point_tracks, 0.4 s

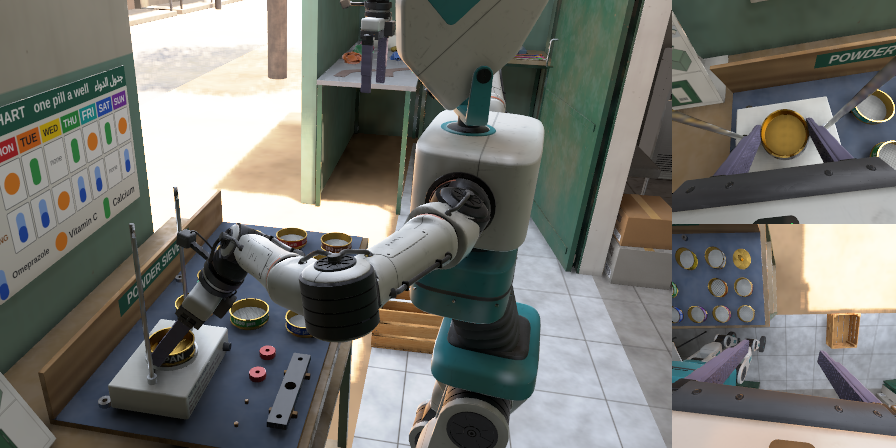R 99 -374 1532, -3 90 43, 33 -39 86, 128. L -298 211 1035, -59 68 44, 18 -42 89, 82. Base. Camera 1596, 3 -90 -43
0: (375.2, 34.7, 1.481)
1: (364.3, 87.3, 1.469)
2: (380.0, 76.9, 1.596)
10: (201.1, 299.1, 0.982)
11: (180.1, 324.5, 1.080)
12: (155.2, 358.5, 0.989)
base: (0.000, 0.000, 0.000)

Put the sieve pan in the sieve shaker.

10: (200.6, 299.6, 0.982)
11: (181.1, 323.6, 1.084)
12: (153.8, 361.2, 0.985)
